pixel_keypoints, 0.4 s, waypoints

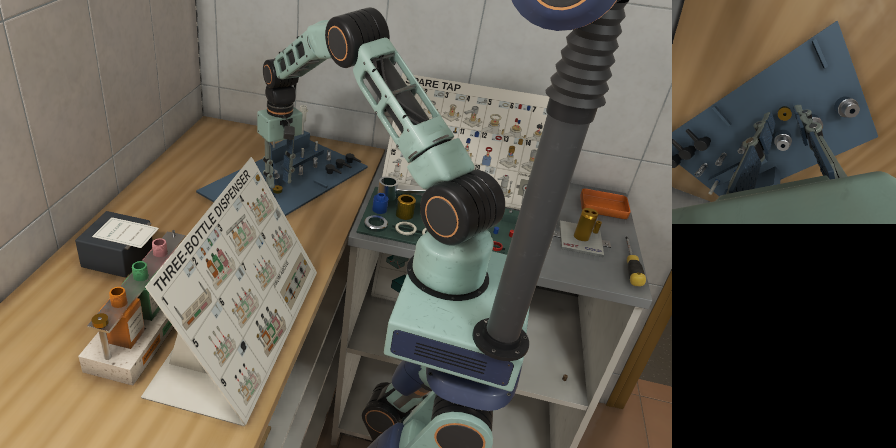R -147 -122 1581, -7 81 58, -82 28 -50, 36. Base. Camera 1722, 7 -82 -57

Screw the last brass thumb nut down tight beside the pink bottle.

R442379512 B500500500
